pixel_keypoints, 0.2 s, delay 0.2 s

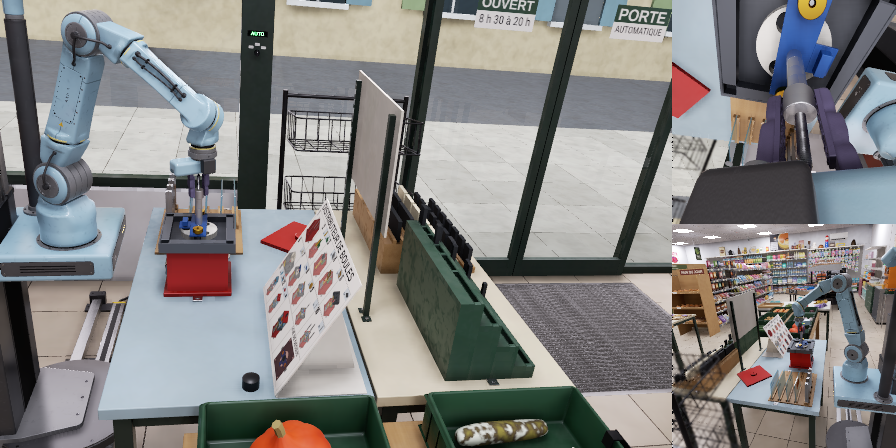R -334 -84 1471, -8 91 41, -81 18 -56, 24. Base. Camera 1625, 9 -90 -42

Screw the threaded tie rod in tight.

R367382494371452485364450504 B500500500
